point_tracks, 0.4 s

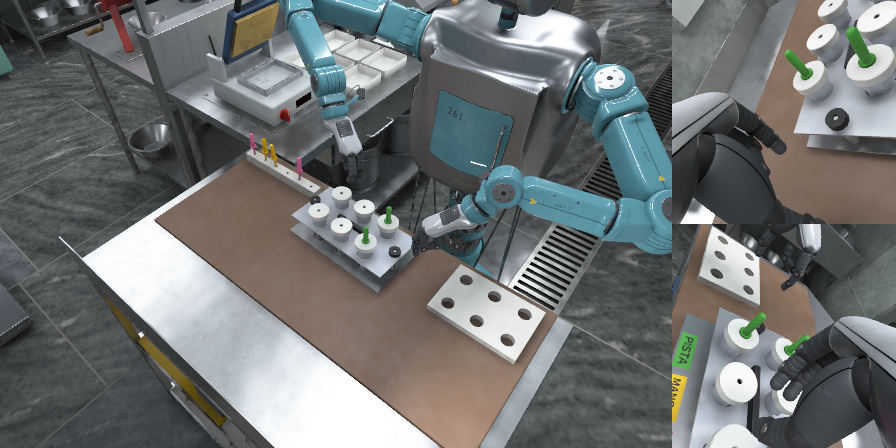R 35 -130 1146, 2 70 71, 34 66 -67, 28, tips 15 25 124, 21 68 125, 4 68 125. L 220 58 1026, 2 68 73, 100 -7 4, 46, tips 15 -5 125, 15 -88 126, 6 -43 74. Base. Camera 1798, -2 -68 -73
0: (349.2, 129.7, 1.061)
1: (345.7, 165.1, 1.162)
2: (352.6, 176.4, 1.130)
3: (0.015, 0.025, 0.124)
4: (0.021, 0.068, 0.125)
5: (0.004, 0.068, 0.125)
10: (441.7, 211.2, 0.938)
11: (448.4, 247.9, 1.027)
12: (419.1, 250.1, 1.025)
13: (0.015, -0.005, 0.125)
14: (0.015, -0.088, 0.126)
15: (0.006, -0.043, 0.074)
base: (0.000, 0.000, 0.000)

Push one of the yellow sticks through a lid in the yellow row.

0: (317.3, 118.9, 1.122)
1: (318.2, 152.7, 1.224)
2: (321.8, 163.8, 1.192)
5: (0.004, 0.069, 0.125)
10: (441.8, 211.2, 0.938)
11: (448.6, 247.9, 1.027)
12: (419.3, 250.1, 1.025)
14: (0.015, -0.089, 0.126)
